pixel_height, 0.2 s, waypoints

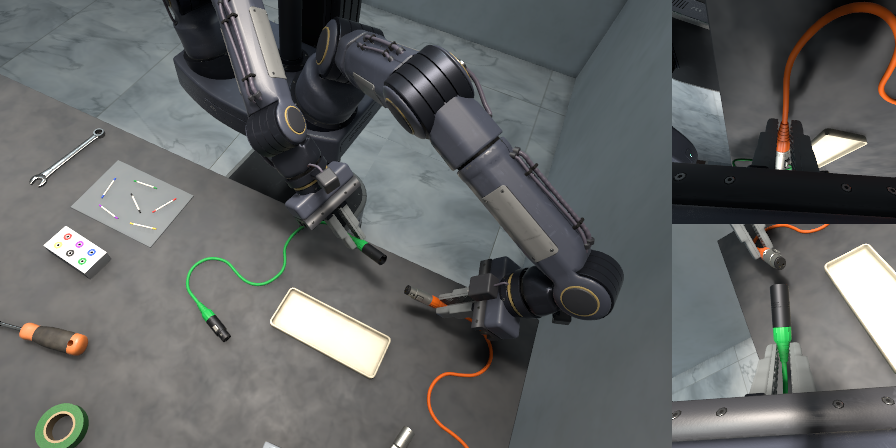R 79 646 379, 58 72 -38, -70 20 -69, 12. L 232 668 271, -54 82 18, -28 3 -96, 12. Camera 721, 6 85 53, 100 -8 0

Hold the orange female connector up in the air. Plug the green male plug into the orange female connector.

R360239083492491484488 L428297058508486511488
